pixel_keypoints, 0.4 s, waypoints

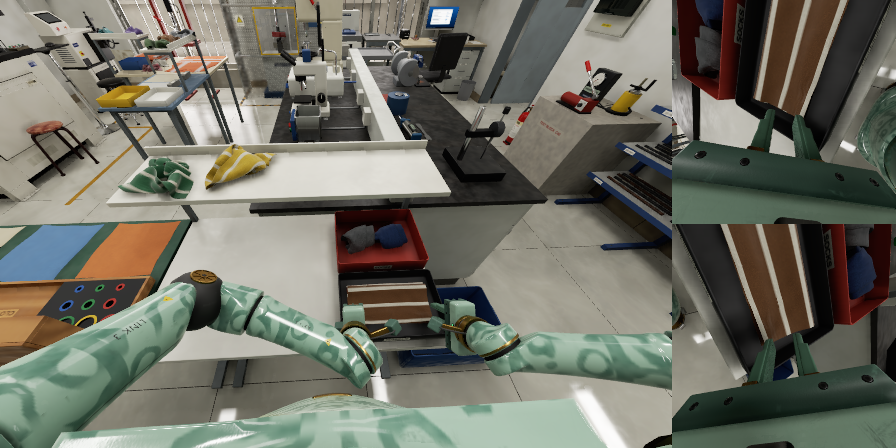R 274 243 612, -12 8 99, 0 -100 8, 26. L 48 250 605, 6 7 100, 6 100 -7, 26. Base. Head -3 48. Camera 688, 0 -67 -74

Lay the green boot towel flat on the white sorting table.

R631657489600647491599616492 L518665489517652491516621492 B500500500 E499500
